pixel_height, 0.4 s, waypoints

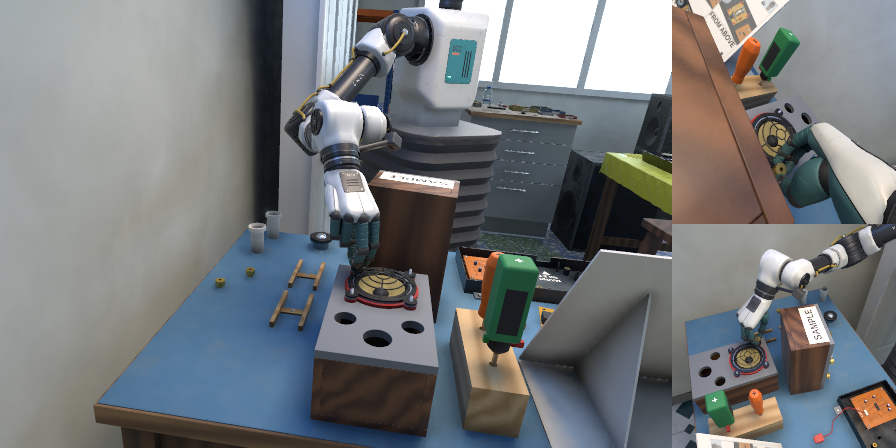R 55 316 674, 0 100 0, 32 0 -95, 6, tips 12 38 123, 25 60 125, 6 57 123, -10 40 59, -21 40 54. Base. Camera 456, 2 36 93, 100 -7 0

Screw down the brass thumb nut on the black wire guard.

R357254141500537500494t507504499i498496498m500501500r500501497l500501498 B500500500
